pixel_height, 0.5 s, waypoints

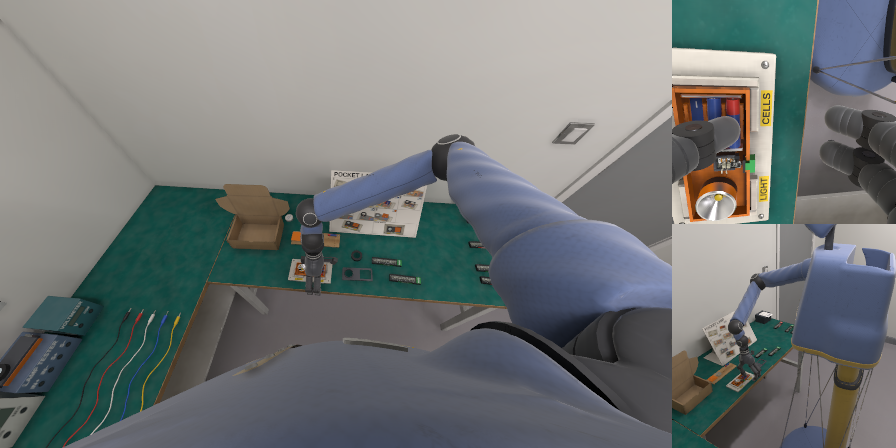R -83 895 335, -1 98 -18, -8 -18 -98, 64, tips 0 -46 169, 15 40 170, -15 40 170. Base. Head -5 55. Camera 935, 0 82 57, 100 0 0

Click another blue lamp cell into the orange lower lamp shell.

R315282035496499500483t500519497i500500500m500500500 B500500500
